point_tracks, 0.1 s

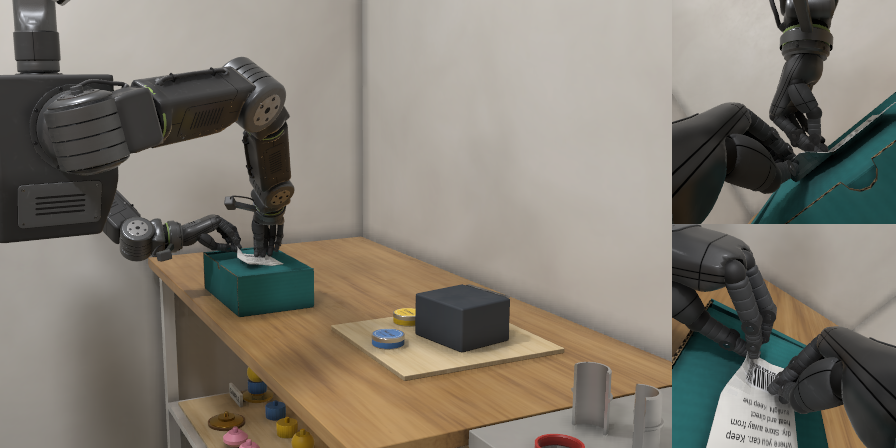R -161 59 1731, -11 95 31, -8 -32 95, 0, tips 11 46 99, 17 39 105, 3 38 103, -11 42 102, -24 44 92. L -209 47 1735, 75 54 38, -56 83 -6, 0, tips 14 -36 103, 17 -43 105, 4 -42 105, -10 -38 102, -23 -40 92. Base. Camera 464, -1 -98 -18
0: (262.2, 196.3, 1.695)
1: (257.6, 253.1, 1.722)
2: (257.7, 249.8, 1.741)
3: (0.011, 0.046, 0.099)
4: (0.017, 0.039, 0.105)
5: (0.003, 0.038, 0.103)
6: (-0.011, 0.042, 0.102)
7: (-0.024, 0.044, 0.092)
10: (187.3, 214.4, 1.689)
11: (231.8, 249.5, 1.735)
12: (237.2, 241.6, 1.736)
13: (0.014, -0.036, 0.103)
14: (0.017, -0.043, 0.105)
15: (0.004, -0.042, 0.105)
16: (-0.010, -0.038, 0.102)
17: (-0.023, -0.040, 0.092)
base: (0.000, 0.000, 0.000)

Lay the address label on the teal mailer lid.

0: (262.0, 198.5, 1.697)
1: (257.5, 255.2, 1.725)
2: (257.6, 251.7, 1.744)
3: (0.011, 0.038, 0.103)
4: (0.020, 0.040, 0.104)
5: (0.003, 0.041, 0.105)
6: (-0.011, 0.043, 0.102)
7: (-0.023, 0.044, 0.092)
10: (187.3, 214.4, 1.689)
11: (231.8, 249.5, 1.735)
12: (237.3, 241.5, 1.736)
13: (0.016, -0.063, 0.087)
14: (0.016, -0.022, 0.092)
15: (0.004, -0.030, 0.097)
